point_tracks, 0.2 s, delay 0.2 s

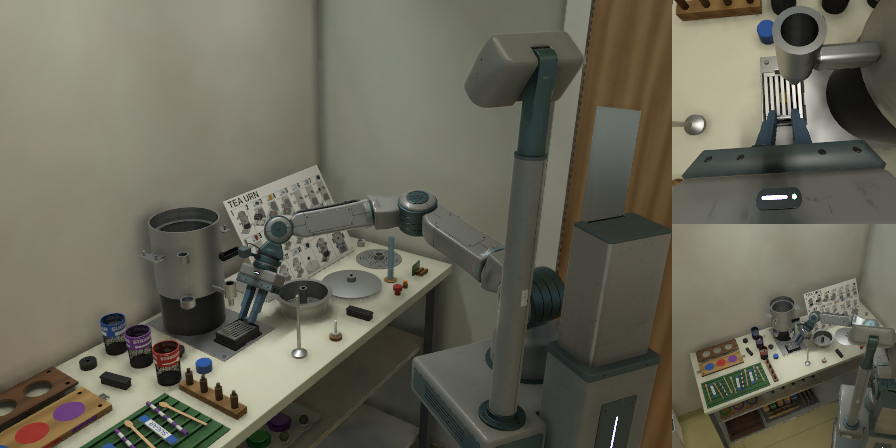R -215 225 1562, -32 94 -12, -82 -21 53, 20. Base. Camera 842, -1 -93 -38
0: (263.6, 268.5, 1.577)
1: (253.3, 317.4, 1.552)
2: (241.1, 312.7, 1.573)
base: (0.000, 0.000, 0.000)

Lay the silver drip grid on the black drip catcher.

0: (263.8, 268.4, 1.578)
1: (255.8, 318.1, 1.549)
2: (239.0, 311.6, 1.578)
